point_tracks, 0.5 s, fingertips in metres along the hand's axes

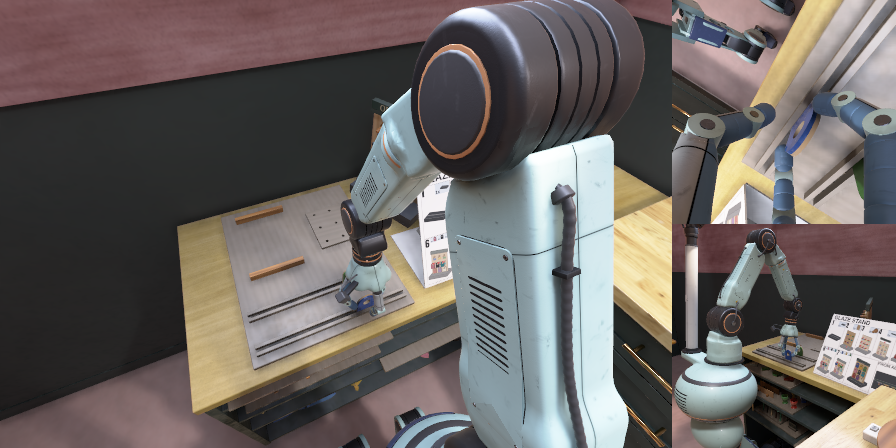R 78 187 679, 10 81 58, -37 -51 77, 43, tips 0 -17 147, 31 18 147, -31 18 147. Base. Camera 697, 0 -66 -75
0: (366.9, 266.5, 0.610)
1: (375.2, 314.3, 0.655)
2: (362.6, 294.5, 0.704)
3 thumb: (0.000, -0.017, 0.147)
4 index: (0.031, 0.018, 0.147)
5 middle: (-0.031, 0.018, 0.147)
base: (0.000, 0.000, 0.000)

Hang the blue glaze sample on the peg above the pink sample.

0: (366.9, 266.3, 0.610)
1: (373.1, 310.8, 0.663)
2: (364.4, 297.3, 0.696)
4 index: (0.020, 0.012, 0.147)
5 middle: (-0.023, 0.013, 0.148)
